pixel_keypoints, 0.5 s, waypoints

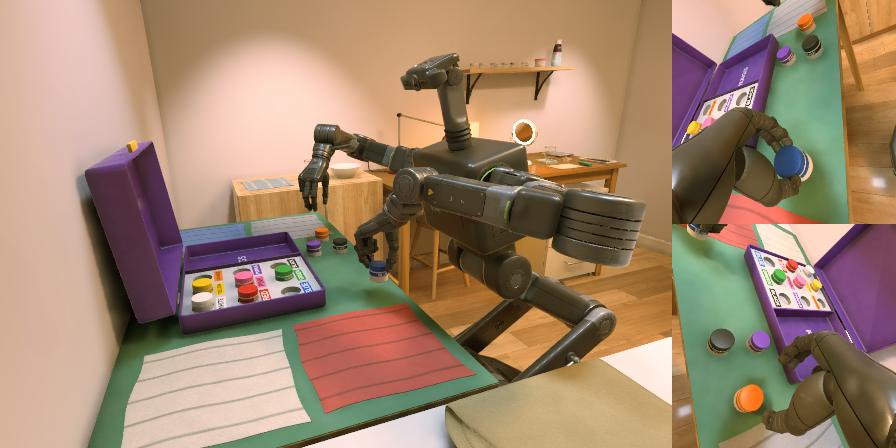R -53 -63 1226, 4 95 31, -46 30 -84, 61, tips 15 9 124, 24 85 125, 6 85 125, -10 40 67, -22 39 60. L 96 89 898, 5 95 31, 74 18 -65, 34, tips 15 -22 124, 24 -71 125, 6 -71 125, -10 -41 57, -22 -41 51. Base. Camera 440, -4 -95 -31

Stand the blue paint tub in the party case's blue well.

R480410500489463503474474497t500500500i500500500m500500500r500500500l501500500 L505457468515539476500534462t501484497i499509498m500508497r499500500l501500500 B500500500
